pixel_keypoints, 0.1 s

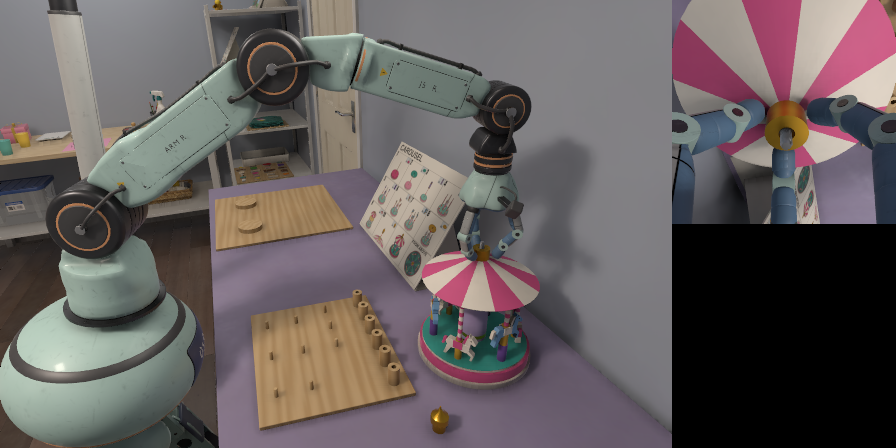R 264 44 778, 4 90 43, -91 -14 39, 34, tips 0 -24 147, 23 14 146, -22 12 147. Base. Camera 616, -5 -90 -42

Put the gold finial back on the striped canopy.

R652442500662539498627530501t500496500i501500500m497502500
